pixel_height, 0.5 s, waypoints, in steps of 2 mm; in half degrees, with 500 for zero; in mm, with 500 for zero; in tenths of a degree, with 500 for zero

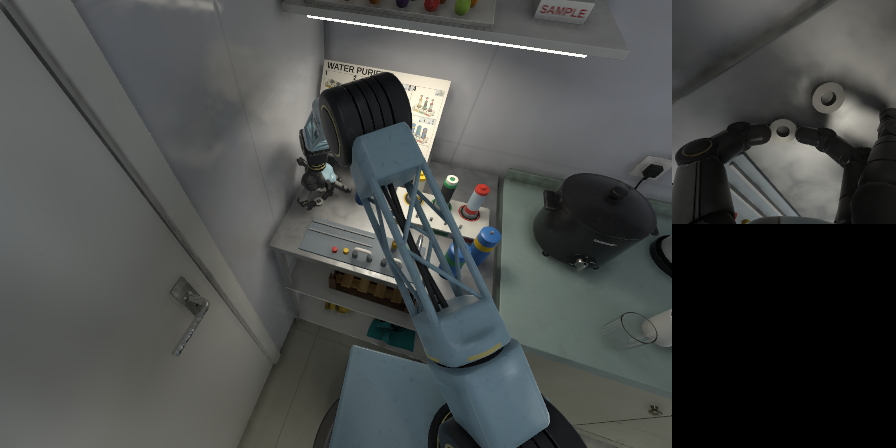R -62 867 734, 0 100 0, 77 0 64, 28, tips 0 -28 158, 30 122 159, 0 24 159, -30 119 162. Base. Camera 1674, 0 81 59, 100 0 0

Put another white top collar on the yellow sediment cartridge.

R318199409500500500483t500505499i500488509m500495499r500491505 B500500500
